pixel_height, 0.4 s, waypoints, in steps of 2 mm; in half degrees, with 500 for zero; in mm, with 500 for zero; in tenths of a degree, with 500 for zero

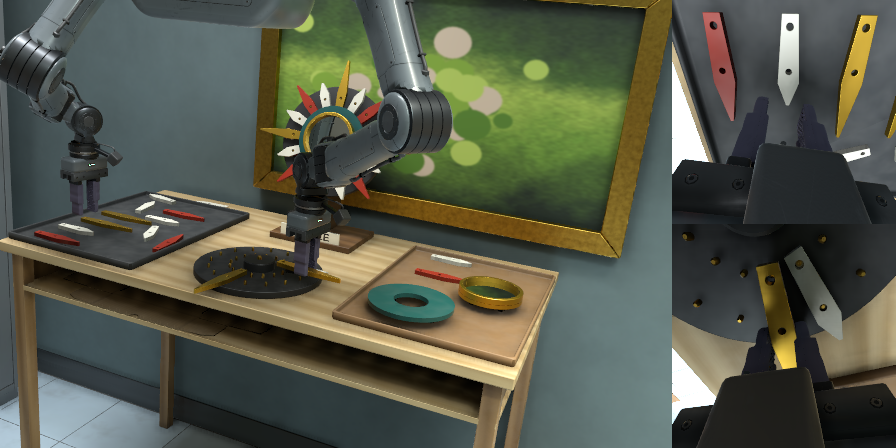R -19 510 1388, 0 100 0, 52 0 85, 23. L -547 485 1599, 0 100 0, 55 0 84, 31. Base. Camera 1358, 2 28 96, 100 -9 0

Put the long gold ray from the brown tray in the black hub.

R305267423500500500490 L070208429500480500500 B500500500
